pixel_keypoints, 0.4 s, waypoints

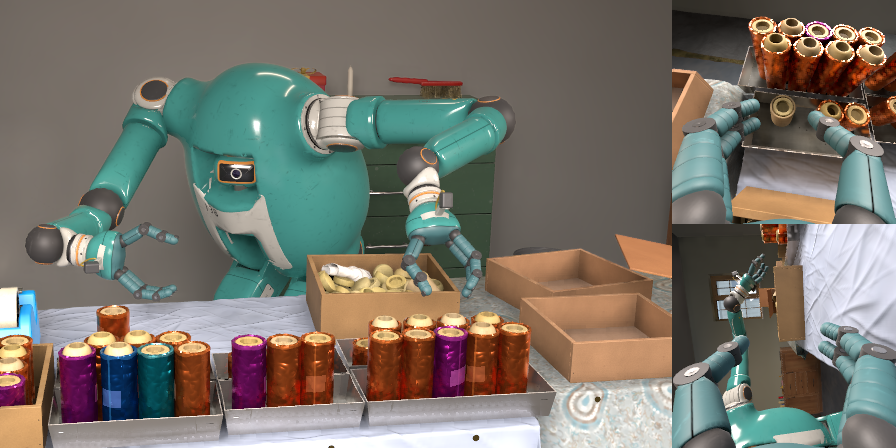R -300 73 1899, 98 15 -14, -11 96 26, 78, tips 0 -48 145, 12 48 147, -12 47 147. L 176 98 1678, 15 83 -54, -97 2 -25, 53, tips 0 36 146, 12 -34 146, -12 -35 146. Camera 644, 2 -97 -25

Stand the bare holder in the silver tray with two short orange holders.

R270544500335522500331596500t500500500i500500500m500500500 L593490502584584502631581502t500500500i500501500
